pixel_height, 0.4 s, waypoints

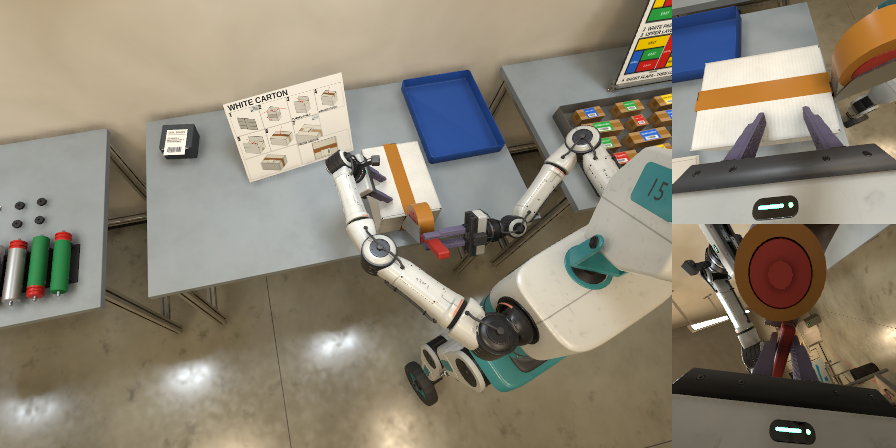R 279 1041 431, -98 2 -18, 13 80 -59, 24. L 176 1123 652, 61 78 13, 21 0 -98, 69. Base. Camera 1264, 1 91 42, 100 -1 0

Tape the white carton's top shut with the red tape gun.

R426233237486501498476 L383190129499500501501 B500500500
